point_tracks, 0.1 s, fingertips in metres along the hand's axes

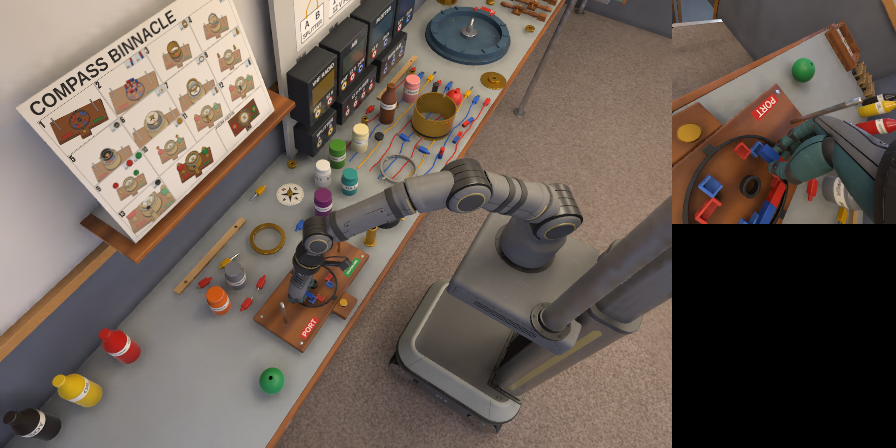R -78 166 1096, 5 28 96, -57 80 -20, 7, tips 13 29 104, 20 48 106, 6 49 105. Base. Camera 1069, 1 -53 -85
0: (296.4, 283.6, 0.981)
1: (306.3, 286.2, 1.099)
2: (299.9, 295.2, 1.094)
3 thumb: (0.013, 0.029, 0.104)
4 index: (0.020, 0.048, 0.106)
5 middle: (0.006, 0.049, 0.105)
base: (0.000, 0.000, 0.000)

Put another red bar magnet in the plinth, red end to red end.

0: (297.8, 285.3, 0.986)
1: (305.8, 288.9, 1.104)
2: (300.8, 295.3, 1.100)
3 thumb: (0.015, 0.046, 0.098)
4 index: (0.018, 0.039, 0.103)
5 middle: (0.005, 0.041, 0.101)
